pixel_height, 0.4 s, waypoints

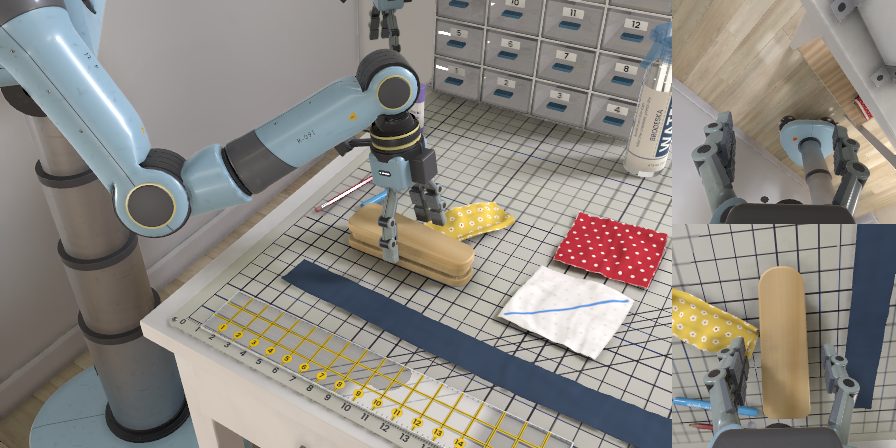R 77 631 773, 14 98 -10, -61 0 -79, 84. L 78 634 1390, 0 100 0, 20 0 -98, 104. Camera 665, -3 61 79, 100 4 0

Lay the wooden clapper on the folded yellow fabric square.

R411242024500500500486 L386050030
